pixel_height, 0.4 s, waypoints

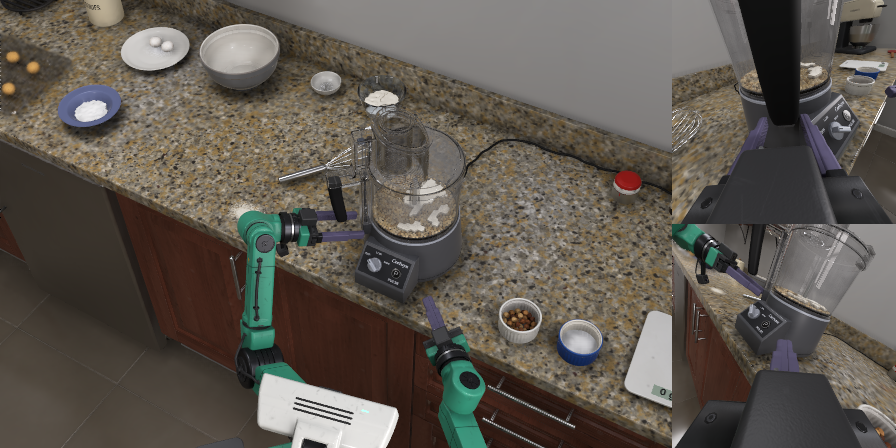R 133 1517 1098, -22 9 97, 92 -31 24, 0. L -18 1497 1302, 94 26 24, 25 0 -97, 48. Camera 1611, -3 75 66, 100 4 0

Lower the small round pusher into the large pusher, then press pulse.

R428303094500500500501 L362224113501501497500
